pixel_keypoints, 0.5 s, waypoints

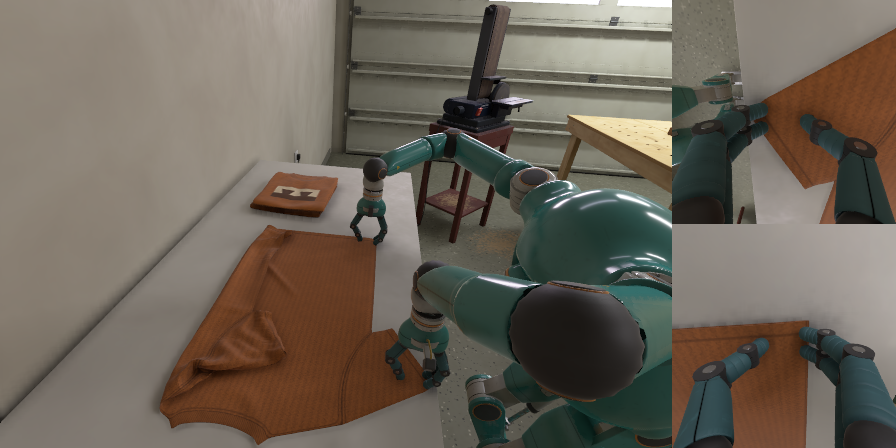R 104 46 1163, -5 87 49, 99 11 -10, 33, tips 0 -26 146, 12 24 147, -12 25 147. L 156 301 712, -5 87 48, -99 -11 10, 35, tips 0 27 145, 12 -25 146, -12 -25 146. Base. Camera 622, 4 -87 -49

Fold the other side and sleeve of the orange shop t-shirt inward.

R534471501521519502540523501t500499500i500500500m500500500 L586660503565723502587728503t500496500i500504500m500504500
